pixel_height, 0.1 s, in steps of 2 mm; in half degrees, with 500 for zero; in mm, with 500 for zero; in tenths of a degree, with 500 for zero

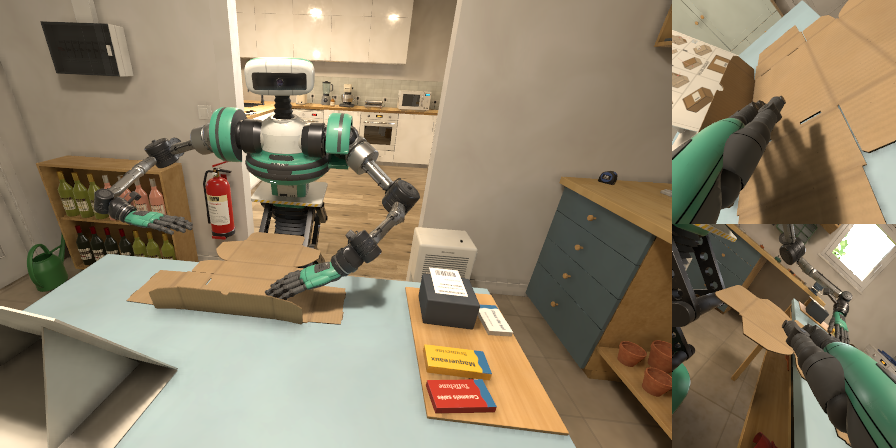R -535 511 905, 42 91 -3, 90 -42 -9, 29, tips 56 104 75, 27 143 97, 4 153 102, -18 145 98, -40 123 85. L -51 535 652, -17 99 -1, 98 17 6, 29, tips 55 -104 75, 27 -143 97, 4 -154 102, -18 -145 98, -40 -123 85. Base. Camera 1341, 2 43 90, 100 -4 0

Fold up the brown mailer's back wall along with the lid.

R178248392499503499499t500500500m500499500r500500500l500500500 L309306393500500500500t500500500m500500500r500500500l500501500 B500500500
